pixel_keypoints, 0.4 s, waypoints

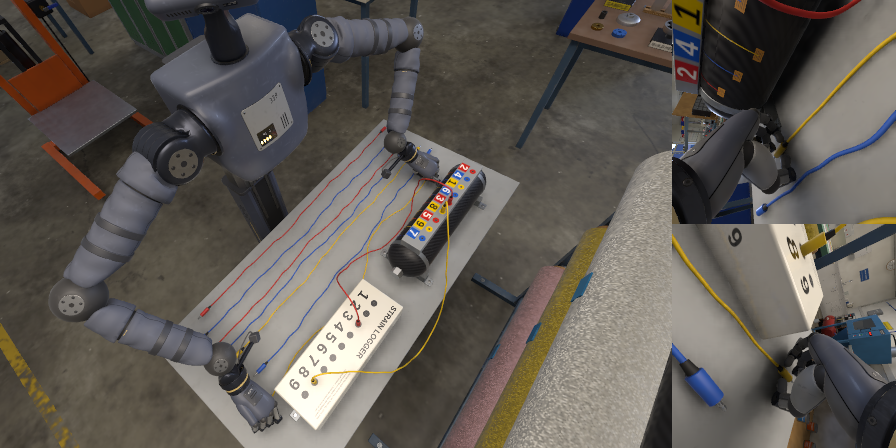R -190 497 865, -11 81 58, 88 35 -31, 10, tips 17 29 106, 18 65 107, 7 43 74, -10 41 66, -22 39 59. L 332 -167 1224, 33 18 93, -80 -47 38, 10, tips 17 -29 106, 18 -65 107, 6 -43 74, -10 -40 66, -22 -39 59. Base. Camera 978, -8 -52 -85

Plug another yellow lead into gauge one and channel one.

R425749502422781500430788503t500504500i500496500m500500499r500500500l500500500 L587415499587429498592432502t500495500i500504500m500500500r500500500l500500500 B500500500
